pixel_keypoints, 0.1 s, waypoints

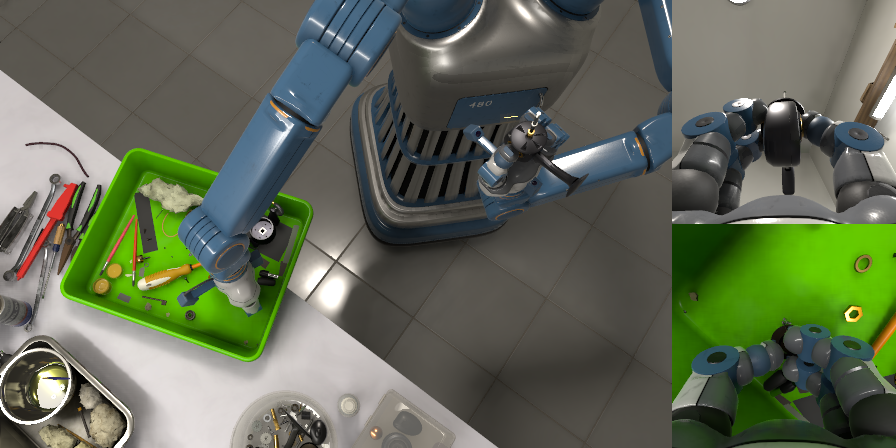R -159 110 890, 1 42 91, -53 -77 36, 0, tips 0 -12 108, 15 9 111, -16 10 110. L 230 -98 650, -19 -23 -95, -77 63 0, 22, tips 0 23 115, 15 -22 117, -15 -22 117. Camera 901, 0 -31 -95

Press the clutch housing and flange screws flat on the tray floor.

R393560504409603503404589503t500508494i500493497m501493497 L672427499675392499692371499t500485492i493513493m507512494
